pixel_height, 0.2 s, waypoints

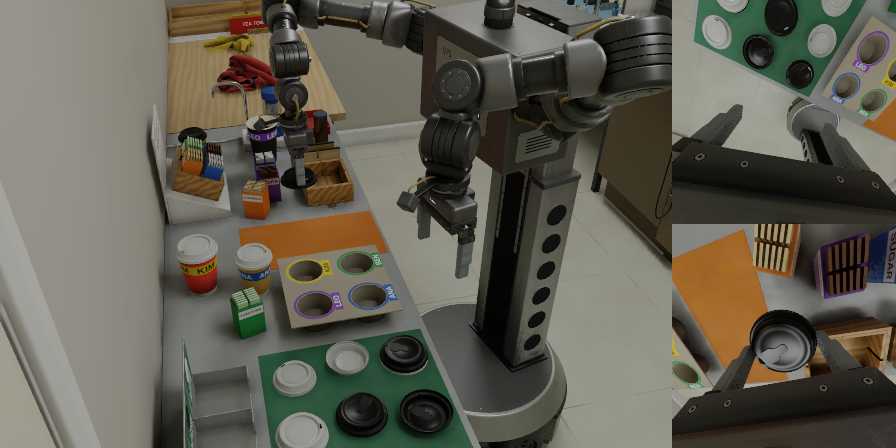R -124 840 1441, 3 99 -14, -19 14 97, 86. L 157 673 884, 0 100 0, -41 0 91, 110. Base. Camera 955, -2 57 82, 100 3 0

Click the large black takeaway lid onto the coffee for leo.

R289153139500500500498 L441249282500500500500 B500500500
